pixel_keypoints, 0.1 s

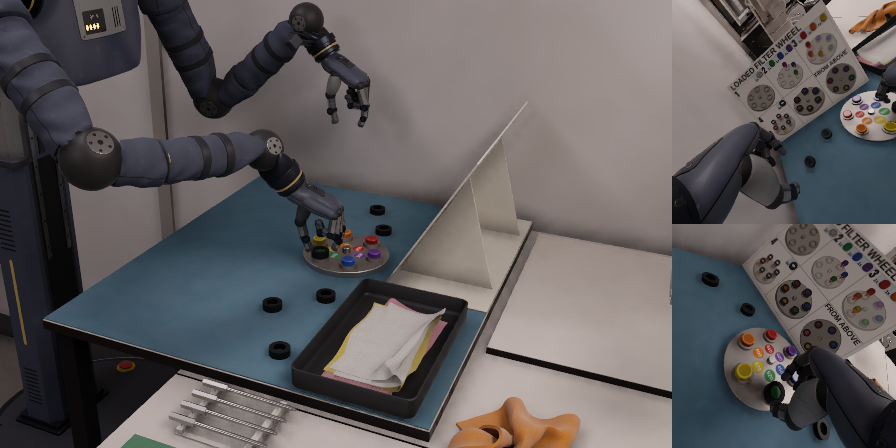R -28 39 1429, -2 91 41, 100 -2 10, 19, tips 15 25 124, 15 73 125, 7 44 72, -10 41 64, -21 40 56. L 26 -222 1608, -2 91 41, -92 -17 34, 27, tips 15 -18 125, 15 -76 126, 6 -43 74, -10 -40 66, -22 -39 59. Base. Camera 670, 2 -91 -41

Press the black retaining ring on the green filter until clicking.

R485442501469531500499530501t500486500i499507500m500500502r500500502l500500501 L512259500502341499520345501t500500500i500500500m500500500r500500499l500500500 B500500500
